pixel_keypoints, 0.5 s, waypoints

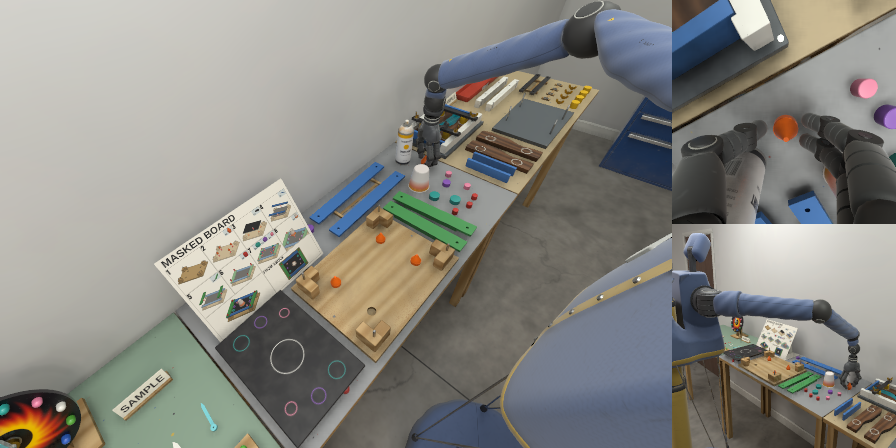R 385 -282 1377, 7 67 74, 29 70 -66, 43, tips 0 -34 177, 15 32 178, -15 32 178. Base. Camera 1773, -7 -67 -74

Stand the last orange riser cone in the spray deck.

R591365500585397497590407503t500505500i500496500m500496500 B500500500
